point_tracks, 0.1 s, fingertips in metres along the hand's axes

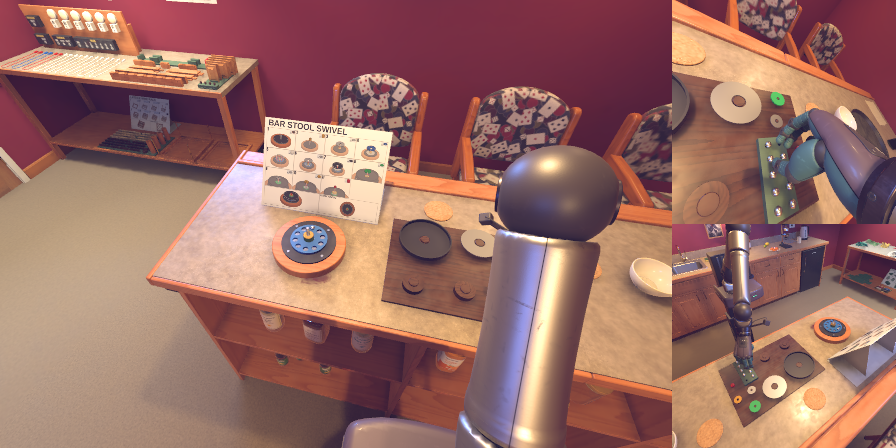R 457 109 818, 0 68 73, 75 -48 45, 22, tips 14 28 124, 23 65 125, 6 65 126, -10 40 66, -22 39 59. Base. Camera 774, 0 -68 -73
0: (530.0, 234.6, 0.730)
1: (504.8, 268.9, 0.808)
2: (512.8, 260.2, 0.827)
3 thumb: (0.014, 0.028, 0.124)
4 index: (0.023, 0.065, 0.125)
5 middle: (0.006, 0.065, 0.126)
6 ring: (-0.010, 0.040, 0.066)
7 little: (-0.022, 0.039, 0.059)
base: (0.000, 0.000, 0.000)

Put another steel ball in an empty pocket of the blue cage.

0: (546.0, 241.7, 0.729)
1: (518.6, 274.8, 0.808)
2: (527.7, 267.0, 0.825)
3 thumb: (0.015, 0.028, 0.124)
4 index: (0.023, 0.065, 0.126)
6 ring: (-0.010, 0.041, 0.065)
